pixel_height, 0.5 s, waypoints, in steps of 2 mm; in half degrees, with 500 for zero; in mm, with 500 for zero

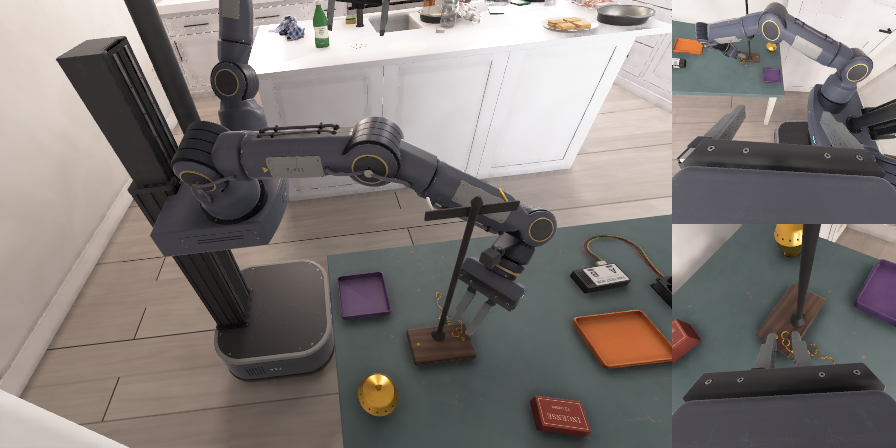R 203 601 320, -50 73 -46, -67 0 74, 22. L 31 196 853, -15 64 -75, -99 -16 6, 110. Camera 1442, -6 69 72, 100 8 0

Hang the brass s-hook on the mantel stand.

R460325418500502500500 L355025623500500500500
